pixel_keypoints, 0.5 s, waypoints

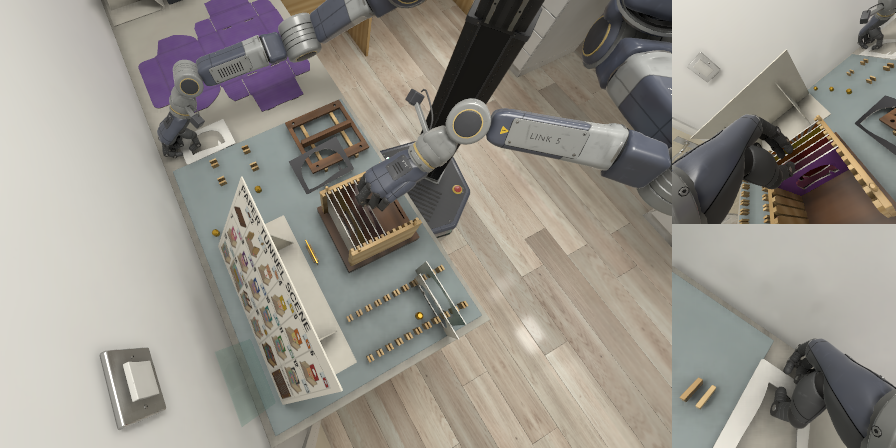R -450 -215 941, 5 40 92, -88 46 -15, 11, tips 18 27 107, 18 64 108, 6 44 67, -10 40 60, -21 39 54. L 79 -61 668, -14 39 91, 89 -34 29, 11, tips 15 -34 124, 24 -60 125, 6 -60 125, -10 -40 66, -21 -39 59. Base. Camera 813, -1 -33 -94

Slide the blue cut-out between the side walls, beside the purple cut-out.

R322337455348380459341384461t500503498i501495498m500501497r499502498l500501499 L552409500543452501528461499t500500500m499500500r500500499l501500499 B500500500
